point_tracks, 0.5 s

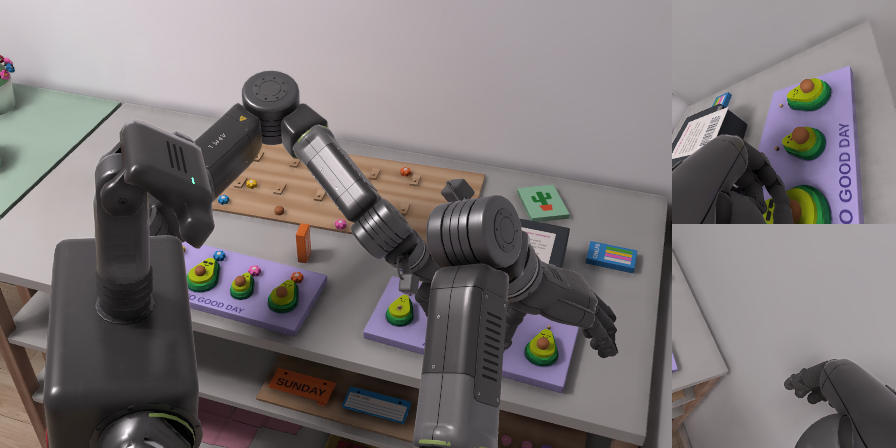R 238 135 940, 3 77 63, 98 -16 14, 96, tips 15 -12 123, 21 106 124, 4 106 125, -13 107 122, -28 104 102. L 183 153 1368, 5 78 63, -98 14 -10, 0, tips 17 -40 104, 20 -51 106, 7 -44 66, -9 -40 59, -21 -40 53. Base. Camera 1034, -3 -77 -63
0: (558.1, 263.0, 0.864)
1: (495.3, 350.6, 0.931)
2: (591.1, 332.3, 0.948)
3: (0.015, -0.012, 0.123)
4: (0.021, 0.106, 0.124)
5: (0.004, 0.106, 0.125)
6: (-0.013, 0.107, 0.122)
7: (-0.028, 0.104, 0.102)
10: (448.2, 261.2, 1.292)
11: (439.6, 316.2, 1.367)
12: (451.3, 314.3, 1.369)
13: (0.017, -0.040, 0.104)
14: (0.020, -0.051, 0.106)
15: (0.007, -0.044, 0.066)
16: (-0.009, -0.040, 0.059)
17: (-0.021, -0.040, 0.053)
base: (0.000, 0.000, 0.000)

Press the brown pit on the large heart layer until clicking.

0: (558.9, 262.5, 0.864)
1: (496.0, 350.1, 0.932)
2: (591.7, 331.8, 0.948)
10: (422.8, 230.8, 1.308)
11: (412.9, 286.3, 1.384)
12: (427.1, 285.2, 1.385)
13: (0.017, -0.031, 0.107)
14: (0.018, -0.063, 0.108)
15: (0.007, -0.043, 0.071)
16: (-0.010, -0.041, 0.064)
17: (-0.021, -0.039, 0.058)
